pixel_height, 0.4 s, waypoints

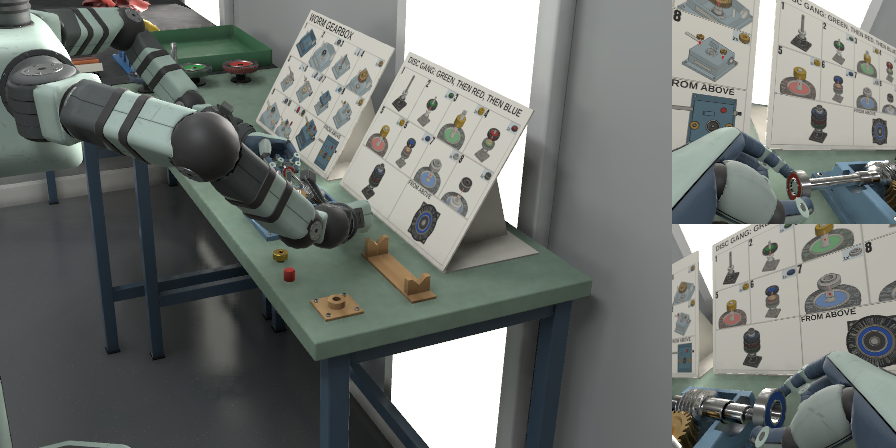R 9 647 1458, -38 42 83, 91 1 41, 22, tips 13 16 105, 12 63 105, 6 38 52, -9 36 47. L -94 648 1675, 37 40 -84, -92 0 -40, 13, tips 12 -21 104, 12 -57 105, 6 -37 54, -8 -35 49. Base. Camera 695, 0 42 91, 100 -1 0

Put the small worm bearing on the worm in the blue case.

R338212048500500500485t501513498i502488498m500500500r500500501 L287169048517500507487t499497499i501504499m500500502r500500502 B500500500
